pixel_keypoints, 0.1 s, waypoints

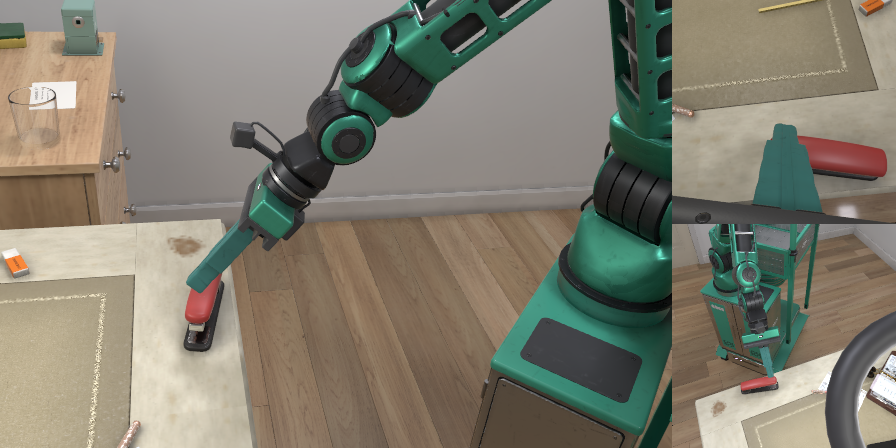R -177 72 892, -67 68 31, -2 -42 91, 0. Camera 673, 8 -83 -56

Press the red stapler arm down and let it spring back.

R464427475397554433406501517
